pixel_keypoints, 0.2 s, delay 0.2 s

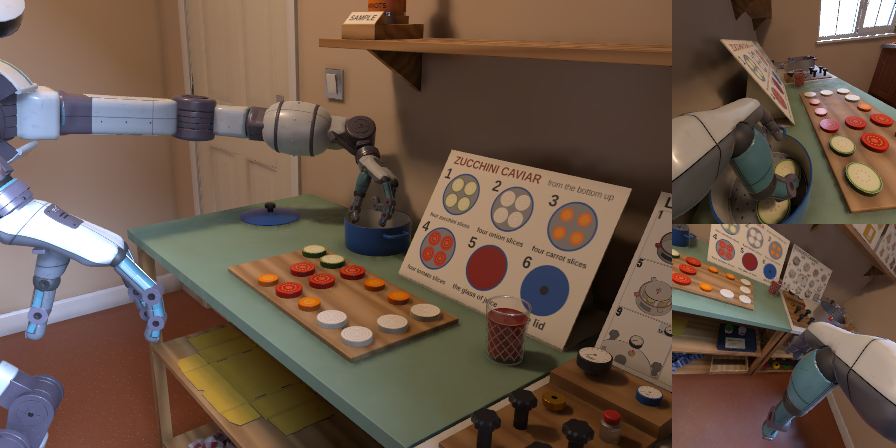R -299 124 764, 0 95 32, 100 -3 8, 119, tips 21 -14 152, 30 130 154, 6 130 155. L 81 -13 1505, -23 97 -11, -71 -9 70, 43, tips 21 -15 149, 22 -102 151, 9 -54 93. Base. Camera 543, 0 -95 -32

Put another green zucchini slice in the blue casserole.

R247511500203650500317643500 L530399463510471469536475473t499500499i500501500m500500500 B500500500
